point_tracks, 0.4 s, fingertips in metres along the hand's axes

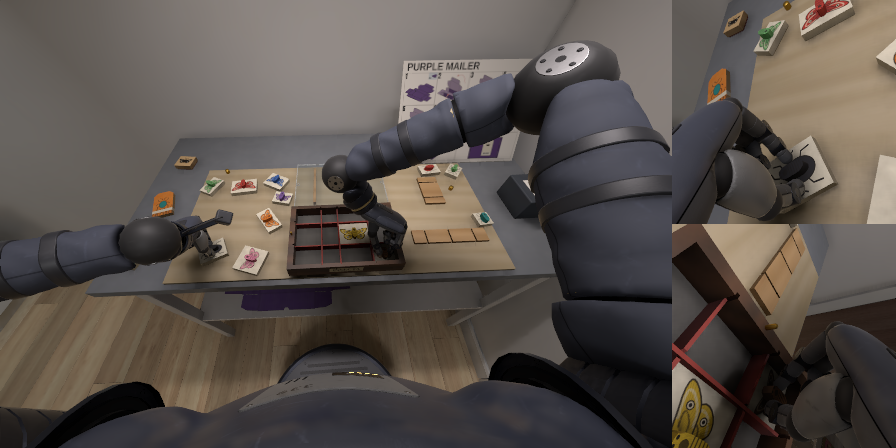R 120 62 544, 4 88 47, 100 -5 2, 4, tips 15 33 124, 16 59 126, 7 45 66, -10 42 59, -22 41 53. L -314 58 556, 0 58 81, 47 72 -51, 8, tips 15 -30 125, 16 -63 126, 7 -43 74, -10 -40 66, -21 -39 60. Base. Camera 524, 0 -58 -81
0: (387.8, 203.0, 0.488)
1: (379.4, 249.0, 0.544)
2: (389.1, 248.4, 0.544)
3 thumb: (0.015, 0.033, 0.124)
4 index: (0.016, 0.059, 0.126)
5 middle: (0.007, 0.045, 0.066)
6 ring: (-0.010, 0.042, 0.059)
7 little: (-0.022, 0.041, 0.053)
10: (181.3, 217.2, 0.458)
11: (209.5, 250.8, 0.548)
12: (207.4, 242.1, 0.563)
13 thumb: (0.015, -0.030, 0.125)
14 index: (0.016, -0.063, 0.126)
15 middle: (0.007, -0.043, 0.074)
16 ring: (-0.010, -0.040, 0.066)
17 little: (-0.021, -0.039, 0.060)
base: (0.000, 0.000, 0.000)

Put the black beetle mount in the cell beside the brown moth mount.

0: (390.2, 197.0, 0.472)
1: (380.1, 244.9, 0.529)
2: (393.3, 243.9, 0.530)
3 thumb: (0.015, 0.030, 0.124)
4 index: (0.015, 0.066, 0.126)
5 middle: (0.007, 0.045, 0.069)
6 ring: (-0.010, 0.042, 0.060)
7 little: (-0.021, 0.040, 0.056)
10: (181.2, 217.3, 0.458)
11: (209.1, 249.5, 0.550)
12: (207.6, 243.3, 0.560)
13 thumb: (0.015, -0.036, 0.125)
14 index: (0.016, -0.056, 0.126)
15 middle: (0.006, -0.043, 0.074)
